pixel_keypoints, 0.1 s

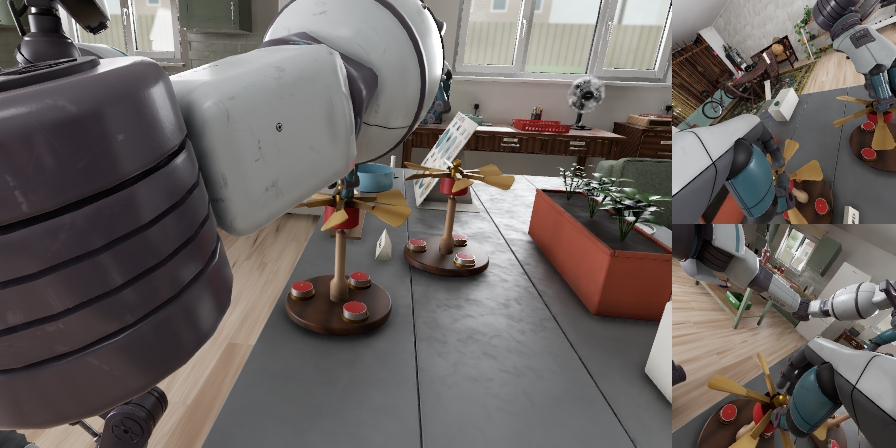R 12 -67 704, -6 90 44, -25 -44 86, 30, tips 21 33 153, 34 83 154, 9 83 155. L 176 -207 895, -3 94 34, -61 -28 74, 3, tips 24 -41 134, 27 -75 135, 9 -54 93. Base. Camera 406, 3 -94 -34

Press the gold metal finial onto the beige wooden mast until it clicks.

R512304489510428485501410494t500495500i500506500m500505500 L589256500580348497587350503t500500500i500500500m500500500 B500500500
